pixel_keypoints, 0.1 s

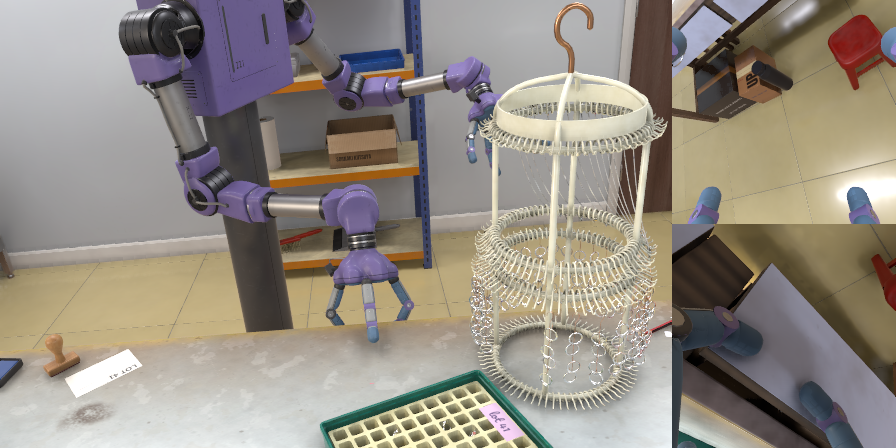R 77 232 1268, 12 99 -6, 99 -12 -3, 51, tips 0 -36 165, 146 0 157, -2 34 163, -144 0 160. L 472 -203 1647, 29 86 -41, -96 22 -20, 195, tips 0 110 179, 110 0 179, 0 -110 179, -110 0 179. Camera 1458, -11 -90 -42

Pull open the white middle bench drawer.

R519576514512665506547654507t500501499i500500500m501499500r497500497 L654336500
